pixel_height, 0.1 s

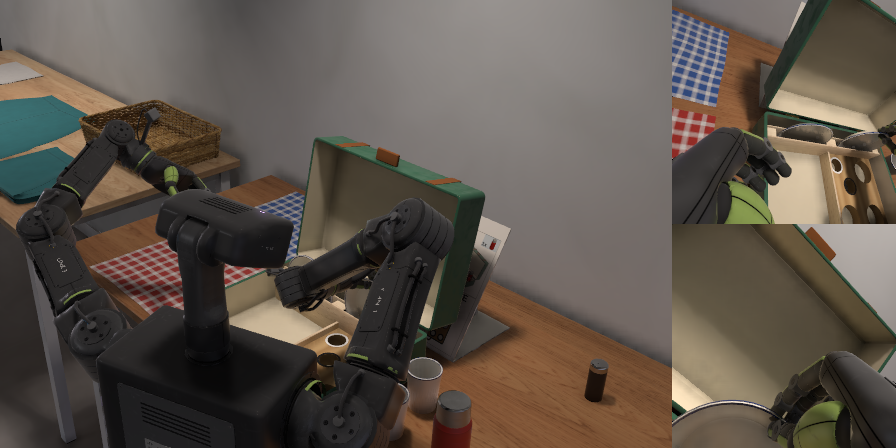R 79 842 1371, 52 75 40, 50 -65 57, 0, tips 16 43 124, 22 55 125, 4 54 125, -13 50 121, -28 52 109. L -290 746 1521, 49 47 -74, -63 -40 -67, 50, tips 15 -14 124, 21 -79 126, 4 -80 125, -12 -80 122, -27 -82 109. Base. Camera 1021, 0 46 89, 100 -1 0

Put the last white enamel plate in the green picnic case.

R370289164500500500501t497535480i497479489m500491495r500498499l500500500 L194205275500500500501t500500500i500500500m500499500r500500500l500500500 B500500500
